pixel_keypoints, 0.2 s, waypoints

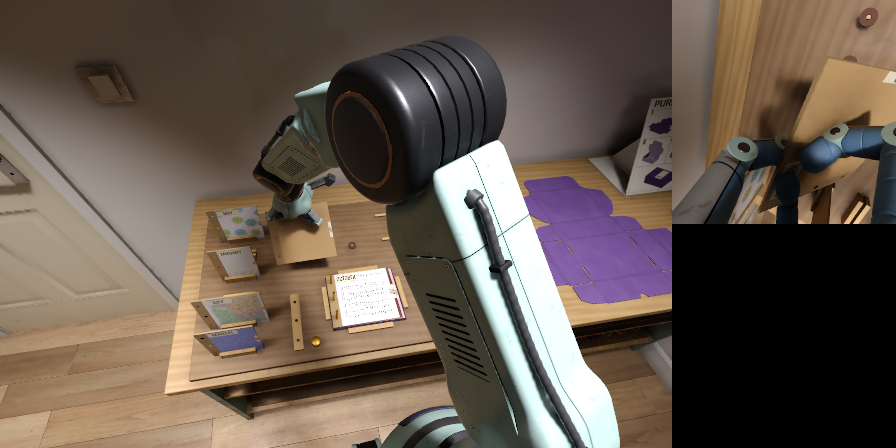R -93 -32 792, 2 26 96, -11 96 -26, 22, tips 0 17 130, 16 12 107, -16 12 107. Base. Head -9 52. Camera 765, 0 -62 -78

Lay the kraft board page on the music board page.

R468458499476482496472508483t500513482i501497501m499497501 B500500500
